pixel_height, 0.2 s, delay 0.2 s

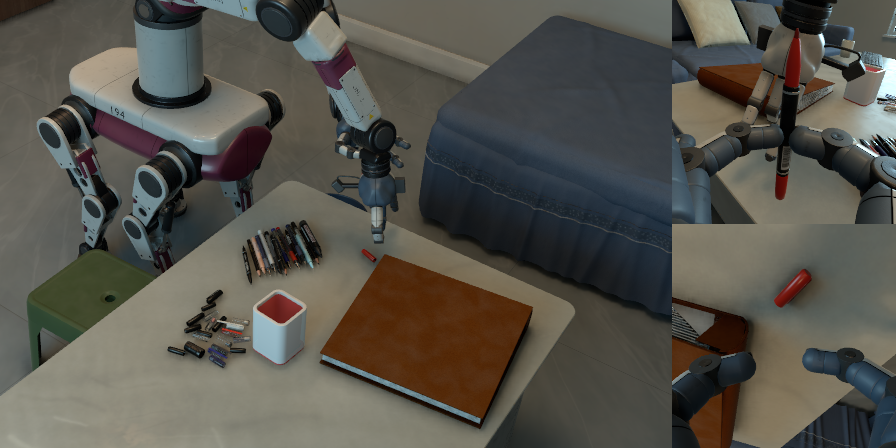R 172 1171 1493, 16 97 -16, 14 14 98, 31, tips 0 -28 128, 23 103 129, 0 20 131, -23 102 129. L 138 1089 1668, 19 1 -98, -98 0 -19, 3, tips 0 13 129, 23 -89 140, 0 -8 132, -23 -77 145. Camera 1240, 4 61 79, 100 -6 0

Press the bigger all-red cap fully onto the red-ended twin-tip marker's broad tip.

R376236060514532501490t500506500i500498502m500496499r500499501 L366155150500500500497t500491493i500499499m500514492r500500500
